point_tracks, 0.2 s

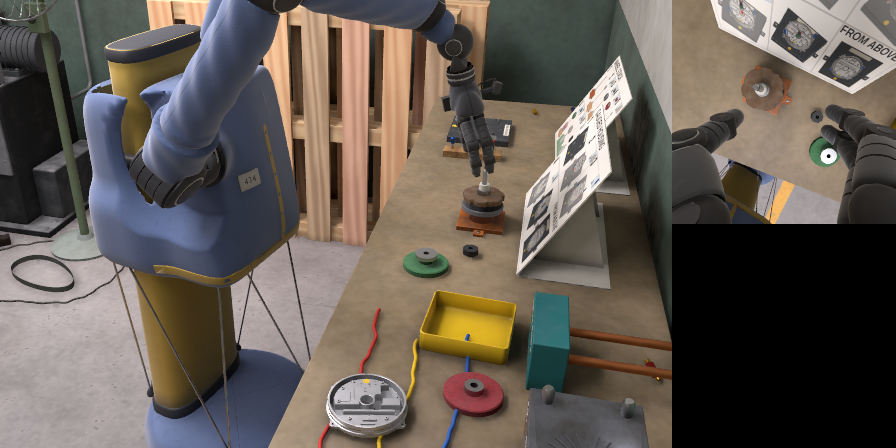R 315 -157 1609, 25 85 47, 9 46 -88, 107, tips 0 -65 177, 15 64 178, -15 63 178. Base. Camera 820, -1 -88 -47
0: (465.2, 104.9, 1.552)
1: (466.5, 143.7, 1.664)
2: (481.3, 164.6, 1.553)
3: (0.000, -0.065, 0.177)
4: (0.015, 0.064, 0.178)
5: (-0.015, 0.063, 0.178)
base: (0.000, 0.000, 0.000)

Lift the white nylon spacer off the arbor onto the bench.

0: (483.7, 97.5, 1.582)
1: (475.1, 137.1, 1.695)
2: (492.6, 157.6, 1.584)
3: (0.000, -0.066, 0.177)
5: (-0.015, 0.065, 0.178)
base: (0.000, 0.000, -0.001)
